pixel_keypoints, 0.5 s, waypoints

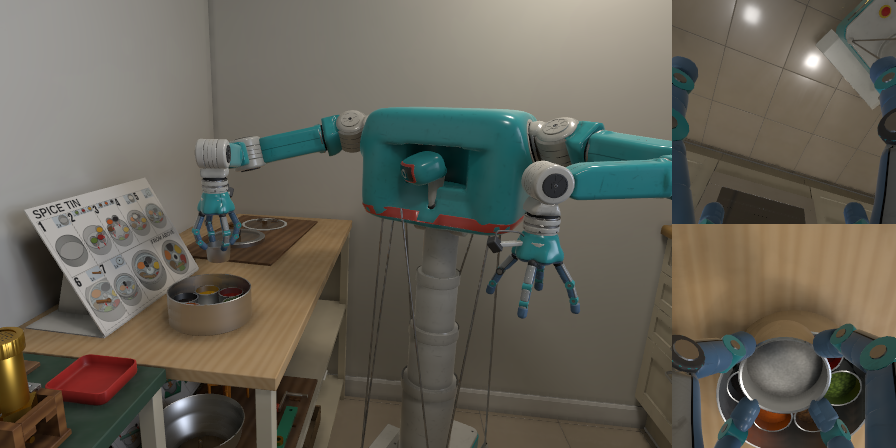R -285 45 1139, -2 96 26, 60 22 -77, 52, tips 0 -33 123, 33 0 123, 0 33 123, -33 0 123. L 357 135 863, -2 97 26, -84 -16 52, 126, tips 0 73 123, 73 0 123, 0 -73 123, -73 0 123. Base. Camera 492, 2 -97 -26

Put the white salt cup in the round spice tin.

R369478421367551420377562427t500510497i486499496m502487496r513499496 L701515499653596499736624499
